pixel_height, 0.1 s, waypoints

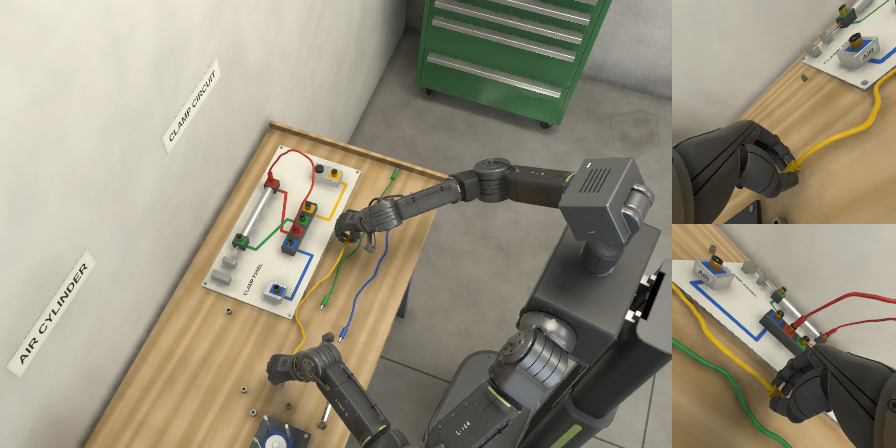R 12 1555 903, 1 100 4, -91 -1 42, 8, tips 12 27 104, 21 48 106, 4 47 105, -8 35 48, -18 35 43. L -141 1554 531, -2 100 -3, 96 1 -29, 8, tips 13 -28 104, 19 -49 106, 5 -49 105, -9 -34 48, -18 -34 44. Base. Camera 1600, -1 85 52, 100 1 0

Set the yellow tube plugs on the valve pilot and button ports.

R351236056489506505492t501517494i498491496m500492497r500500500l500500500 L290363057511496496492t502482493i499509497m500508497r500500500l500500500 B500500500
